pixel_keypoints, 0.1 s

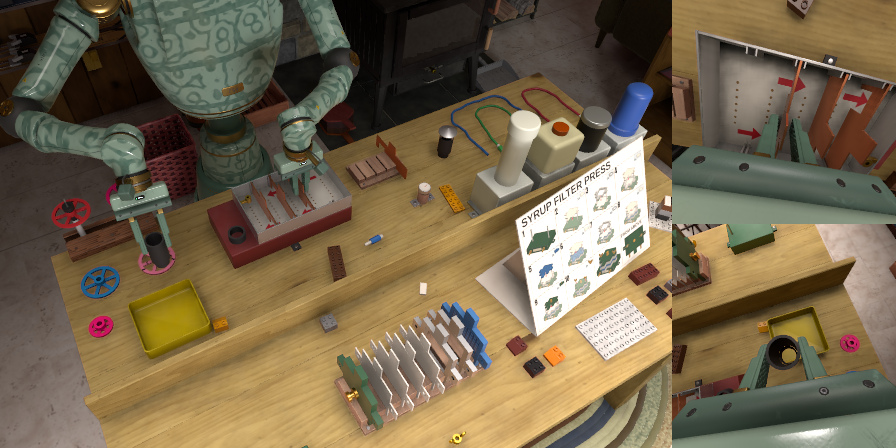R -374 42 1205, 22 93 28, -91 30 -27, 39. L -90 -92 1458, -1 63 78, -88 37 -31, 18. Base. Camera 1185, 1 -62 -78

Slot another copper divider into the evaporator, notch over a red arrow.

R302447500332523499308533501 L461392499457447499470439499 B500500500
